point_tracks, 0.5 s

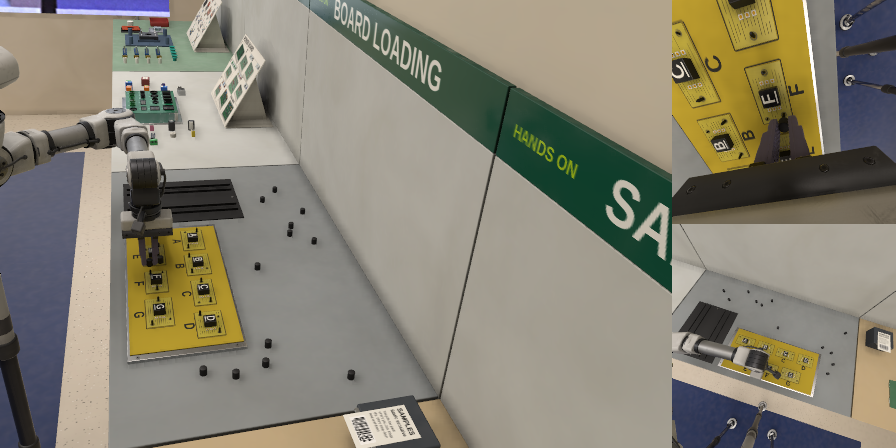R -442 83 1480, -9 87 48, -95 7 -30, 14. Base. Camera 1729, 9 -87 -48
0: (145.4, 213.5, 1.422)
1: (155.7, 257.4, 1.485)
2: (141.0, 258.7, 1.475)
base: (0.000, 0.000, 0.000)

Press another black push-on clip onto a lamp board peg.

0: (146.2, 225.3, 1.437)
1: (153.6, 268.5, 1.498)
2: (144.7, 269.3, 1.492)
